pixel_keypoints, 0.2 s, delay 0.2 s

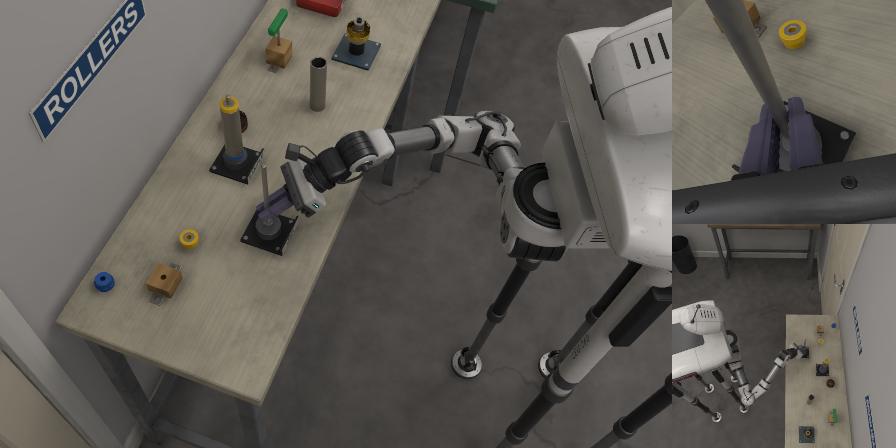R -143 -26 1381, -81 51 28, -31 -79 52, 9. Base. Camera 1224, 4 -55 -84

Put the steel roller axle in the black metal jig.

R476437506430488508427477504 B500500500
